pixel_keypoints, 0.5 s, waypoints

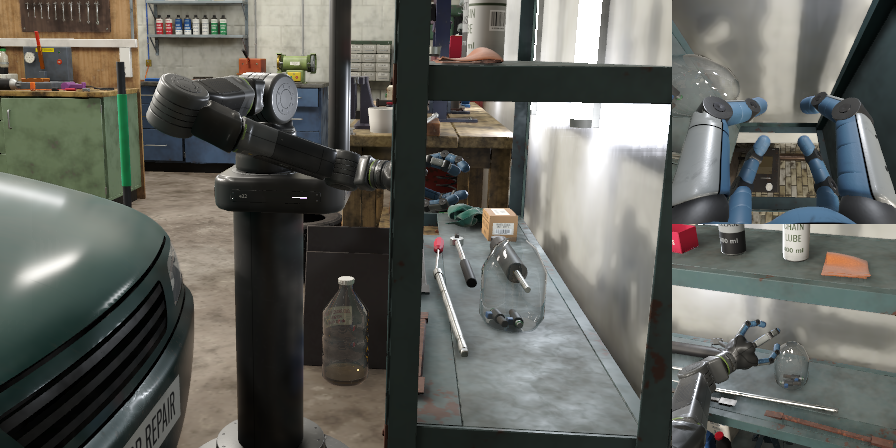R 235 -80 1472, 87 13 -48, -34 -56 -76, 58, tips 0 -37 146, 37 0 146, 0 37 147, -37 0 147. Camera 1110, 1 -98 -22

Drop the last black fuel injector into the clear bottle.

done
